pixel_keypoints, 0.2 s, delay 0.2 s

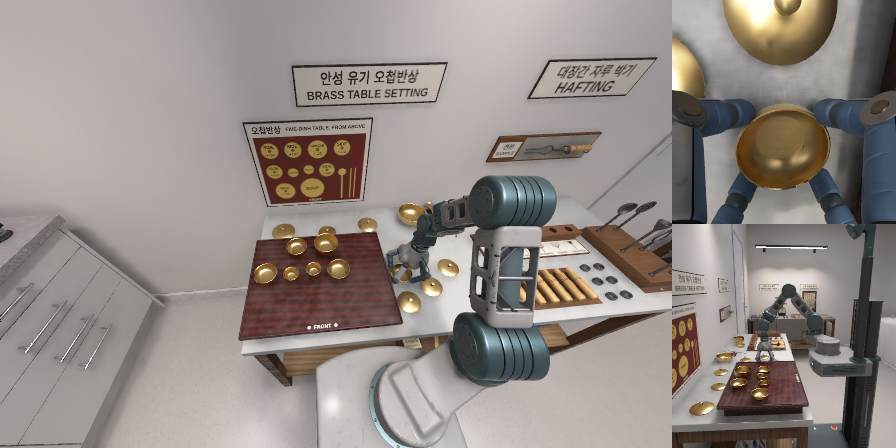R 254 186 864, -15 70 70, -77 -53 36, 74, tips 0 -46 157, 46 0 157, 0 46 157, -46 0 157. Base. Camera 782, 0 -69 -72

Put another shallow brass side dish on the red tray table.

R580524439576566448558547443t500508498i485500496m500485497r515500497 B500500500
